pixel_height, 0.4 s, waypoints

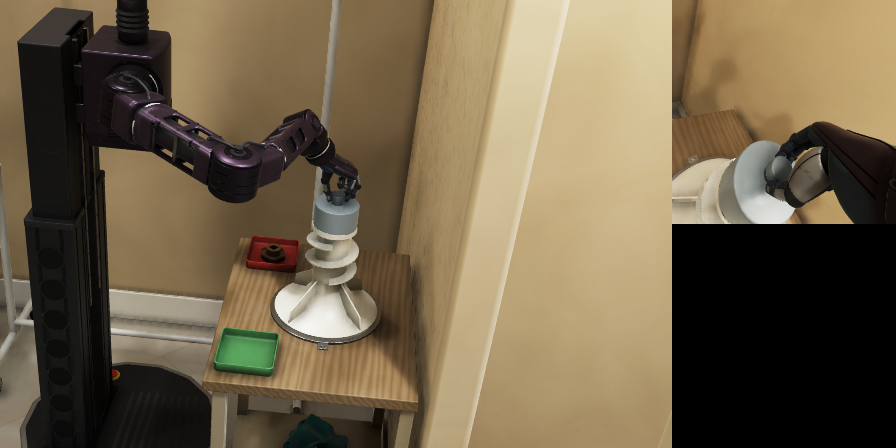R 91 903 1699, 2 100 2, 95 -2 32, 23, tips 13 21 104, 19 57 105, 5 57 105, -9 36 47, -19 35 43. Base. Camera 1208, 5 50 87, 100 -10 0

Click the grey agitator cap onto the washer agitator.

R335203286499500503485t503535484i498480493m499484494r500500500l500500500 B500500500
